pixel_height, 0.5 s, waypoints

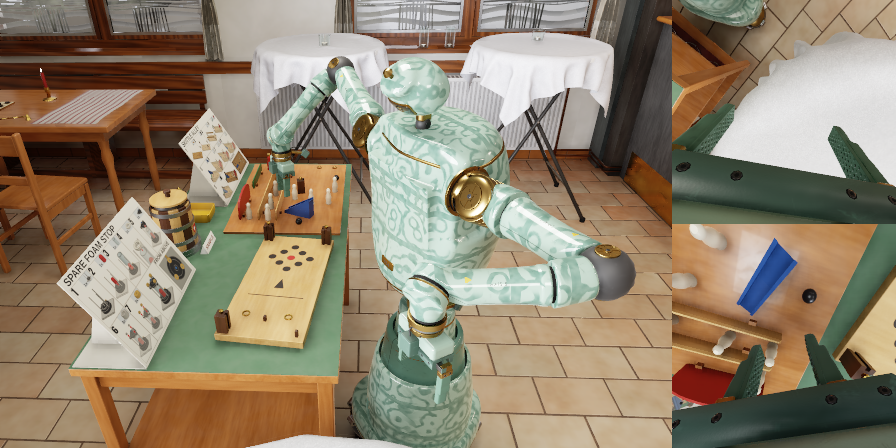R -201 807 1620, -2 100 0, 47 1 -88, 48. L 151 743 691, 0 100 0, 45 0 -89, 110. Base. Camera 942, -1 51 86, 100 2 0

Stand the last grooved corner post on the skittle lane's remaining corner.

R296168132500533499500 L420373199
